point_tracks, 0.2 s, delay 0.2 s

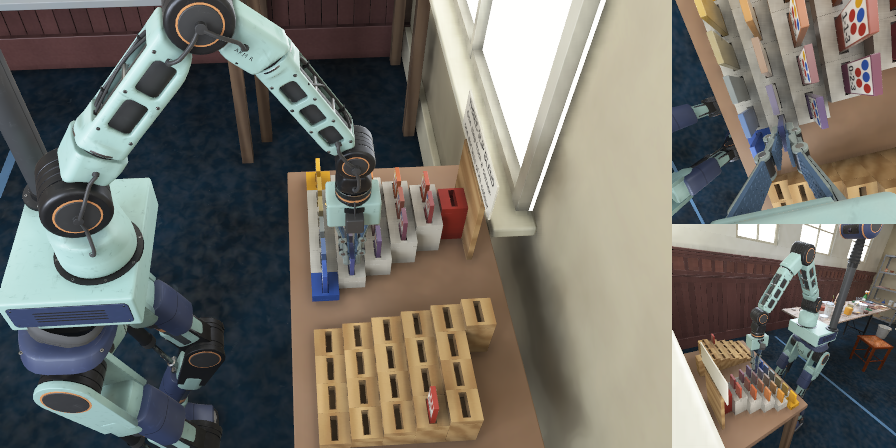R 31 58 1341, 0 63 78, 100 -5 4, 8. Base. Camera 1153, 0 -63 -78
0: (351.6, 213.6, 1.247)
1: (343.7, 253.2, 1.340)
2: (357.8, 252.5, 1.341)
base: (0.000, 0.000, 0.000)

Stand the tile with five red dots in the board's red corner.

0: (351.7, 213.5, 1.247)
1: (338.7, 253.3, 1.339)
2: (362.7, 252.1, 1.341)
